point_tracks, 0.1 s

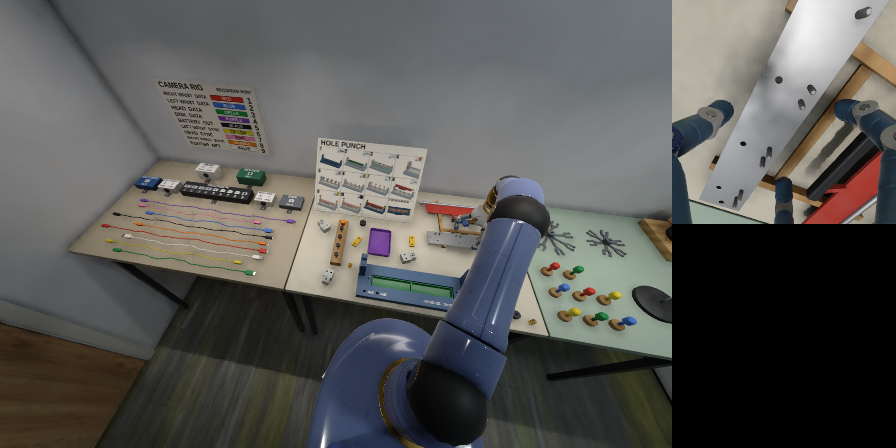R 522 40 913, 1 59 81, 15 -80 58, 98, tips 0 -57 147, 49 28 147, -49 28 147. Base. Camera 790, 0 -62 -79
0: (486.2, 214.0, 0.817)
1: (473.5, 246.4, 0.879)
2: (467.9, 221.3, 0.948)
3: (0.000, -0.057, 0.147)
4: (0.049, 0.028, 0.147)
5: (-0.049, 0.028, 0.147)
base: (0.000, 0.000, 0.000)

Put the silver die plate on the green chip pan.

0: (483.6, 216.7, 0.830)
1: (471.2, 248.4, 0.892)
2: (465.9, 223.4, 0.961)
3: (0.000, -0.058, 0.146)
4: (0.050, 0.028, 0.147)
5: (-0.050, 0.029, 0.147)
